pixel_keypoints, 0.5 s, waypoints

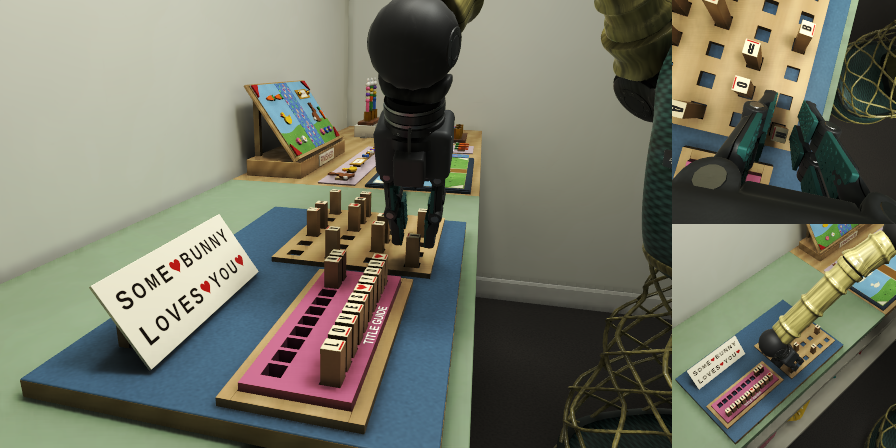R 99 -2 642, 11 74 66, 96 9 -26, 26. Camera 1036, 1 -95 -30

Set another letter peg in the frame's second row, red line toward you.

R577376500567495496589498504
